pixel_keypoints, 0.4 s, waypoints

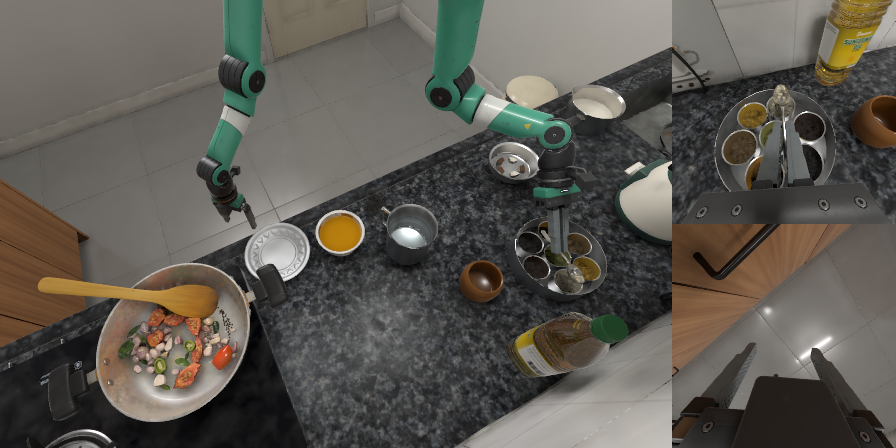R -298 -7 1049, 3 51 86, -96 -23 17, 80. L 489 50 740, 18 96 21, -97 20 -11, 6. Base. Camera 1595, -5 -48 -87

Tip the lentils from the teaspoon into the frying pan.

L716452494714534495722531494
